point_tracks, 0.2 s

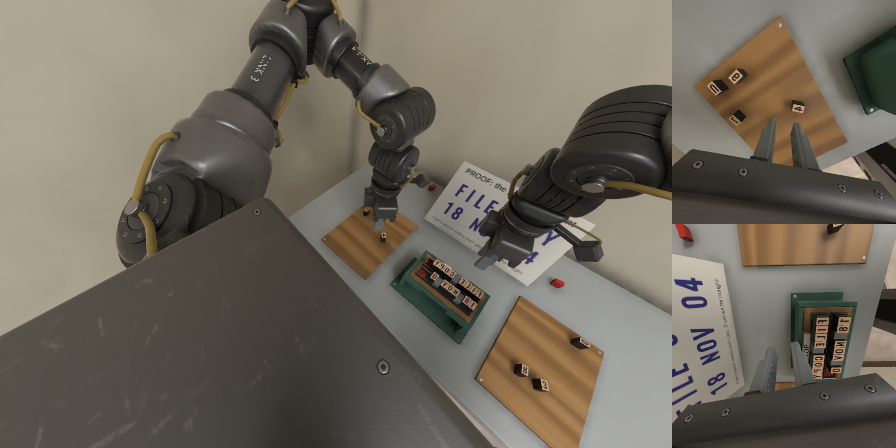R 305 70 462, 2 60 80, -55 67 -49, 21. L 111 -5 600, 0 59 81, -3 81 -59, 21. Base. Camera 550, 0 -59 -81
0: (520.1, 222.0, 0.366)
1: (485.1, 249.9, 0.472)
2: (480.6, 264.7, 0.452)
10: (384.4, 189.1, 0.503)
11: (377.1, 227.3, 0.588)
12: (376.0, 215.1, 0.612)
base: (0.000, 0.000, 0.000)

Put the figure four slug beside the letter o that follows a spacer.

0: (556.6, 227.5, 0.368)
1: (512.5, 253.1, 0.475)
2: (516.0, 270.4, 0.452)
10: (386.0, 190.7, 0.502)
11: (378.5, 228.8, 0.587)
12: (377.3, 216.5, 0.611)
